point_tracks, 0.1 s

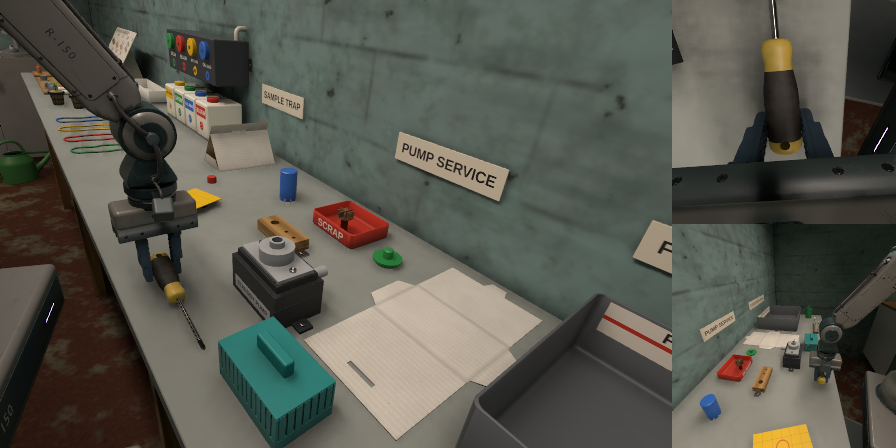R -280 72 614, -9 89 45, -79 21 -58, 32. Base. Camera 400, 10 -88 -46
0: (152.0, 199.7, 0.559)
1: (177.8, 263.4, 0.629)
2: (143.9, 272.4, 0.599)
base: (0.000, 0.000, 0.000)

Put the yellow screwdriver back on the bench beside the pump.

0: (152.6, 205.0, 0.565)
1: (177.1, 267.5, 0.634)
2: (145.6, 276.2, 0.606)
